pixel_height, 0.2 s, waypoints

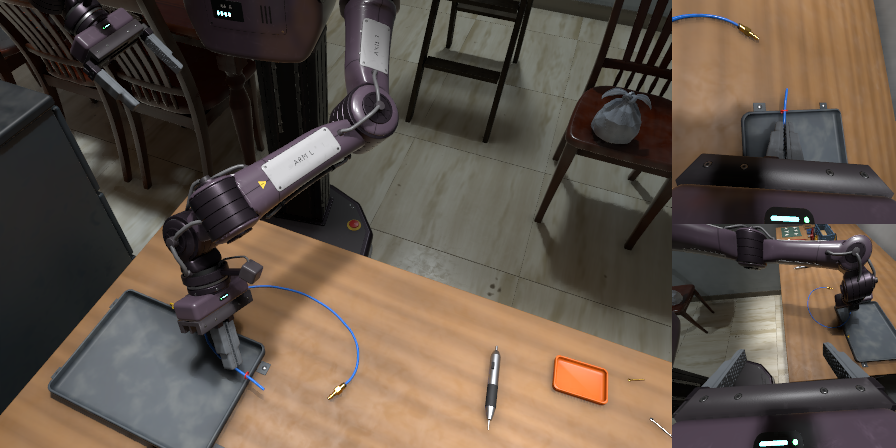R -312 507 738, 69 64 -33, -41 -3 -91, 110. L -164 735 344, 22 79 -57, -52 -40 -76, 2. Camera 776, 0 77 64, 100 0 0

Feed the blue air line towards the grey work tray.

R153082269500500500500 L237363040500500500498
